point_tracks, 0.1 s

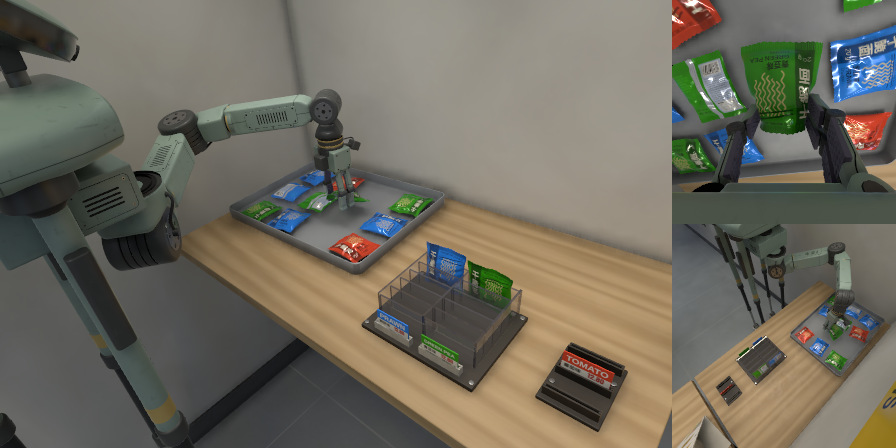R 6 -68 1146, 12 84 53, 62 36 -70, 57. Base. Camera 1438, -12 -84 -53
0: (331.6, 155.3, 1.082)
1: (328.5, 192.7, 1.172)
2: (346.5, 201.8, 1.119)
base: (0.000, 0.000, 0.000)

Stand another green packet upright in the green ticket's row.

0: (331.8, 154.4, 1.081)
1: (328.5, 191.9, 1.172)
2: (346.5, 201.0, 1.118)
